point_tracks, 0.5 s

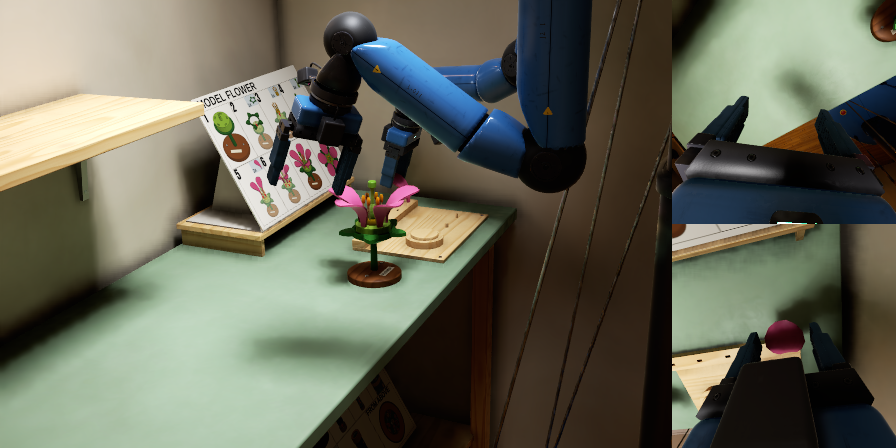R 133 -109 2042, -19 88 44, 45 -32 84, 70. L -44 -66 1335, -29 86 43, 92 13 36, 94. Base. Camera 665, -4 -94 -34
0: (404.6, 127.3, 1.989)
1: (384.8, 181.0, 2.004)
2: (400.2, 170.2, 2.079)
10: (328.3, 105.8, 1.284)
11: (340.5, 184.3, 1.355)
12: (269.6, 173.1, 1.314)
base: (0.000, 0.000, 0.000)

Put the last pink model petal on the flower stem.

0: (404.6, 127.8, 1.988)
1: (388.6, 178.8, 2.022)
2: (396.5, 173.2, 2.061)
